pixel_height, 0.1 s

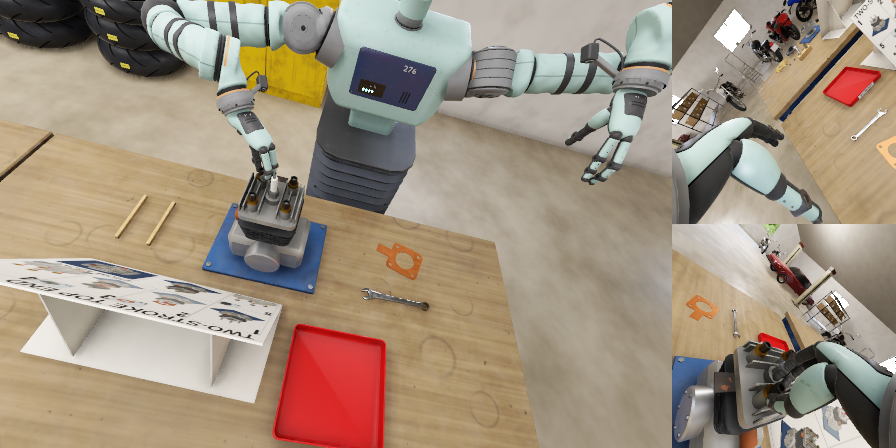R -56 439 431, 10 98 -14, 60 -18 -78, 16, tips 13 25 104, 20 53 105, 5 53 105. L 500 268 408, 0 100 0, 15 0 99, 81, tips 13 10 103, 18 -89 104, 3 -90 105. Base. Camera 665, 17 79 59, 98 -20 0

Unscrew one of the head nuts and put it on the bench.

R261170227505527503492t500504500i500495500m500495500 L579157397500500500500 B500500500
